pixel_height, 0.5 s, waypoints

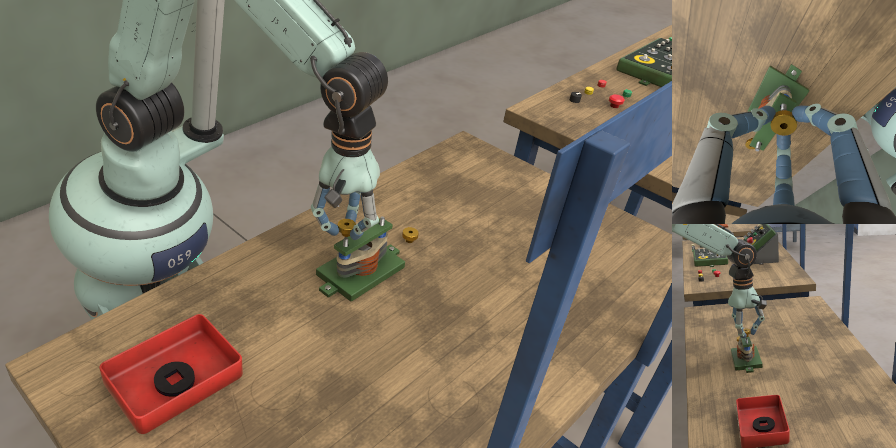R 48 666 852, 1 100 0, -69 1 72, 24, tips 0 -20 146, 17 10 146, -18 10 146. Base. Camera 791, 3 61 79, 100 -5 0

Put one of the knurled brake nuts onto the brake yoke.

R345229117501500501485t500510495i488492493m512494494 B500500500
